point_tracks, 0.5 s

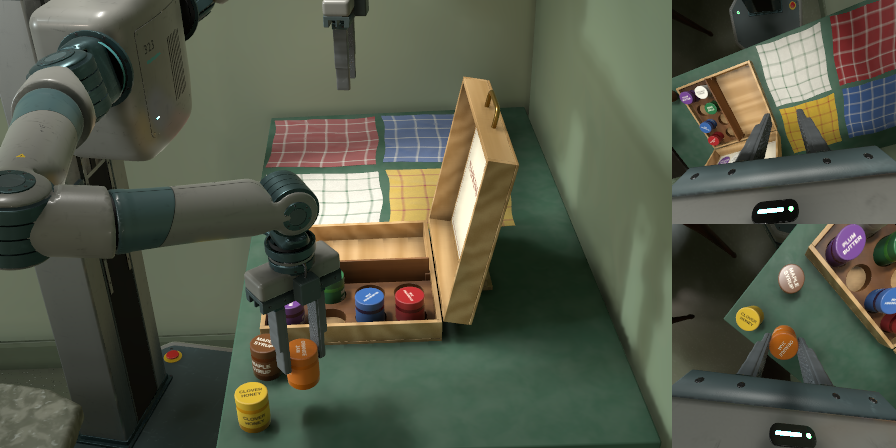R -51 192 1304, 6 85 53, 82 -34 46, 48. L 19 -274 1665, 5 85 52, 19 -52 83, 47. Base. Camera 1751, -5 -85 -52
0: (293.7, 287.8, 1.241)
1: (280.6, 363.7, 1.289)
2: (319.4, 344.9, 1.320)
10: (342.3, 13.8, 1.602)
11: (348.6, 69.7, 1.692)
12: (342.2, 83.4, 1.637)
base: (0.000, 0.000, 0.000)

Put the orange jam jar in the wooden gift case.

0: (307.7, 238.7, 1.306)
1: (296.2, 311.8, 1.356)
2: (329.6, 296.6, 1.384)
10: (342.6, 13.9, 1.602)
11: (348.9, 69.9, 1.693)
12: (342.5, 83.6, 1.637)
